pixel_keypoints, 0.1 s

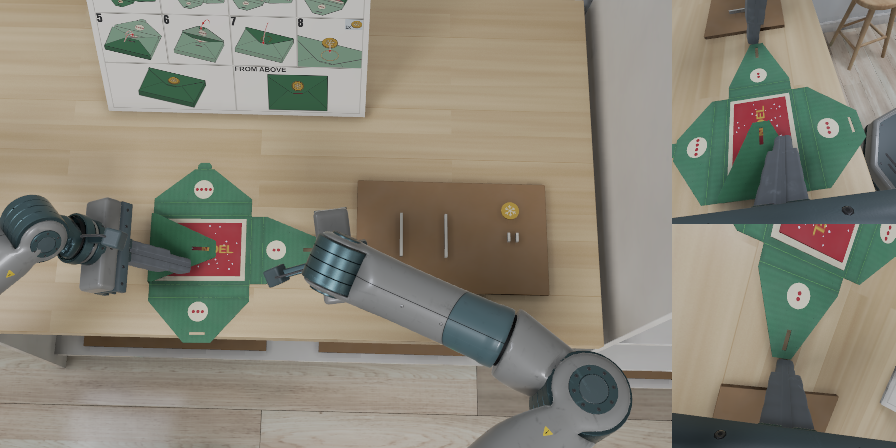R 0 34 1362, 0 -7 100, -13 -99 -7, 0. L -239 63 1339, 60 22 77, -1 96 -27, 0. Base. Camera 1335, 0 -27 -96

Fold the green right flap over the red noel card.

R496530500496541499496522501 L284539506344572506345553506 B500500500
